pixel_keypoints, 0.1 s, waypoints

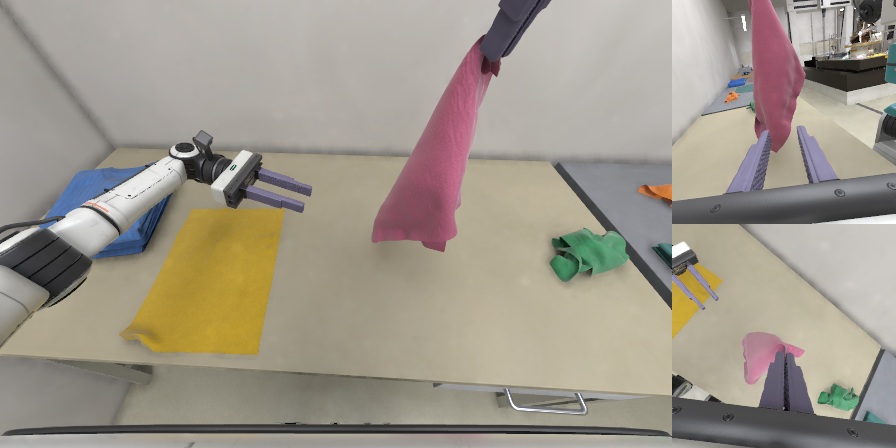R 173 -192 259, 4 26 96, 89 -44 8, 3. L -72 -55 523, 95 31 -3, -26 74 -62, 40. Base. Head 0 50. Camera 1367, 0 -64 -77

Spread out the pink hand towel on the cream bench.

R785068499650232502675222497 L413434496461474499470446499 B500500500 E499499
